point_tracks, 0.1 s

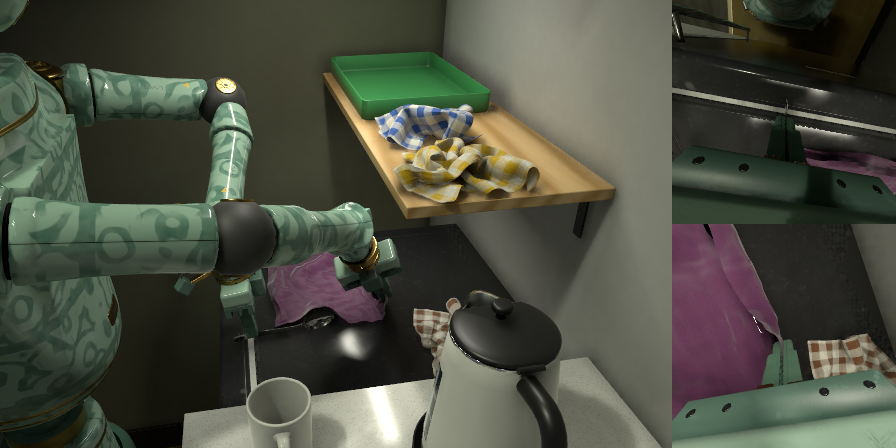R 92 128 1074, 37 57 73, 92 -34 -20, 2. L -154 190 1021, 16 85 49, -14 -48 87, 1. Base. Camera 679, -1 -87 -48
0: (362.3, 256.9, 0.986)
1: (378.2, 291.8, 1.076)
2: (388.9, 288.2, 1.071)
10: (233.4, 274.2, 0.962)
11: (250.1, 324.2, 1.030)
12: (250.2, 331.7, 1.012)
base: (0.000, 0.000, 0.000)

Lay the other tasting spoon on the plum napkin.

0: (362.3, 256.9, 0.986)
1: (378.8, 291.7, 1.076)
2: (388.6, 288.4, 1.072)
10: (235.6, 275.1, 0.964)
11: (252.7, 325.9, 1.030)
12: (251.4, 333.1, 1.012)
